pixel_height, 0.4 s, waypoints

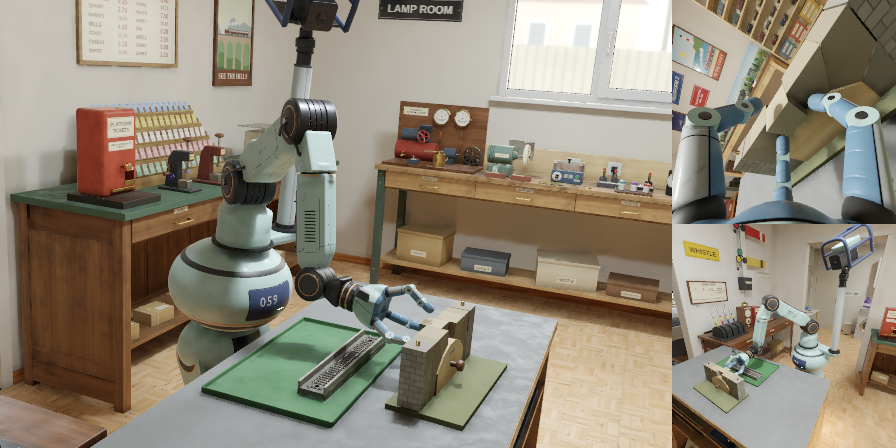R 206 499 1334, 88 15 -45, -15 99 4, 60, tips 0 -36 146, 35 19 146, -34 18 146. Base. Camera 615, 1 22 98, 100 -6 0

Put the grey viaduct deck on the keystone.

R413323114500500500502t500497501i498501500m500501500 B500500500
